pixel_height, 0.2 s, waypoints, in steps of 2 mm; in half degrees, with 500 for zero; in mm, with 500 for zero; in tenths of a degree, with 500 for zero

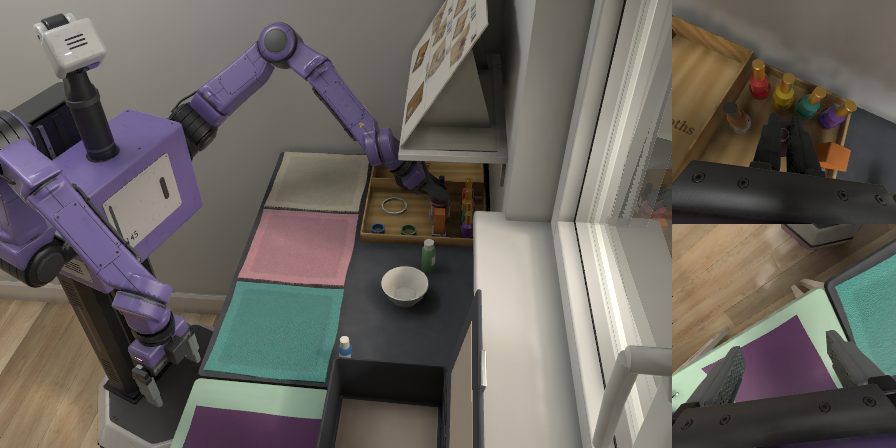R -355 940 689, 0 100 0, 49 0 87, 94. L 187 980 1224, 69 72 7, 10 -1 -99, 13. Base. Camera 1829, -5 66 75, 100 7 0

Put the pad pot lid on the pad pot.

R173375445 L441193422500500500497 B500500500
